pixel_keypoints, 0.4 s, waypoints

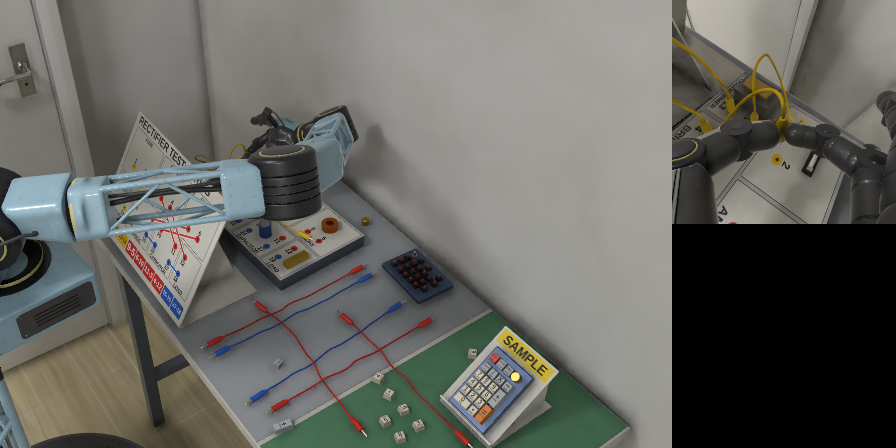R -211 -169 2068, -76 15 63, 36 -70 61, 3, tips 0 -16 158, 30 94 177, 0 11 161, -30 94 177. Base. Camera 1358, 1 -76 -65

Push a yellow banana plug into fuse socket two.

R447403518410420518413414516t500510493i500497501m500482488r500497501 B500500500
